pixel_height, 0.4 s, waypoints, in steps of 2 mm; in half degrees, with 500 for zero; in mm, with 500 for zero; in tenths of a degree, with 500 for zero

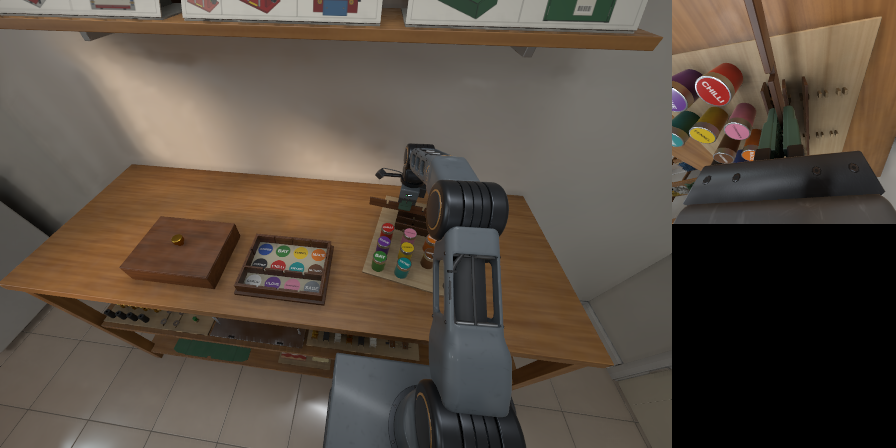R 230 586 602, 0 100 1, 29 -1 96, 4. Base. Camera 1569, 0 75 66, 100 0 0

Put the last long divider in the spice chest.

R360216496499491500496 B500500500
